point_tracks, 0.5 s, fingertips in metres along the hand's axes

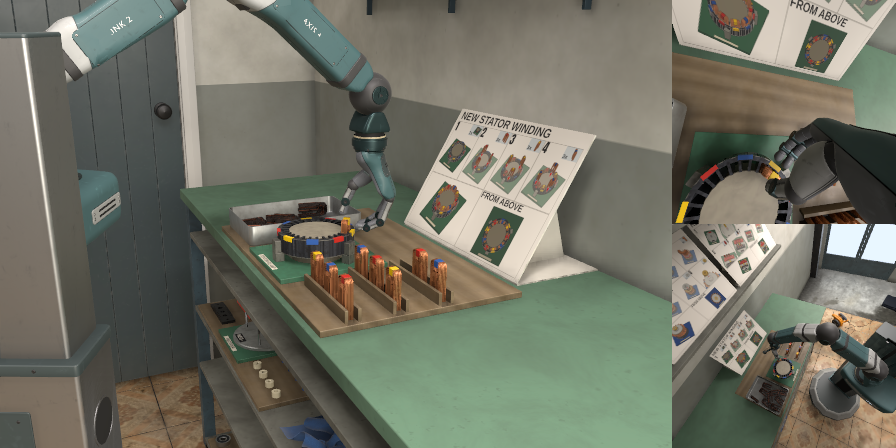R 33 -15 1272, -58 72 38, 78 63 -2, 25, tips 15 27 124, 24 67 125, 6 67 125. Base. Camera 462, -1 -96 -29
0: (390.6, 167.8, 1.226)
1: (343.3, 207.6, 1.272)
2: (361.6, 222.5, 1.271)
3 thumb: (0.015, 0.027, 0.124)
4 index: (0.024, 0.067, 0.125)
5 middle: (0.006, 0.067, 0.125)
base: (0.000, 0.000, 0.000)

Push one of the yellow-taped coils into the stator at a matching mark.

0: (392.8, 174.4, 1.228)
1: (345.5, 213.9, 1.275)
2: (363.7, 228.7, 1.274)
3 thumb: (0.015, 0.026, 0.125)
5 middle: (0.006, 0.066, 0.125)
